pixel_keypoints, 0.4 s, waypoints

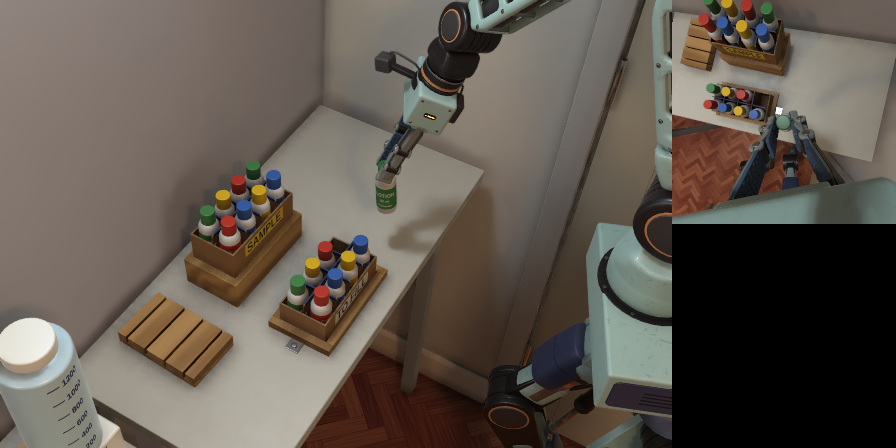R 83 -95 1382, -36 61 70, 7 -73 68, 22. Camera 1153, 3 -68 -74

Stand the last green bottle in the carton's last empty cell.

R566325496539427489530404485
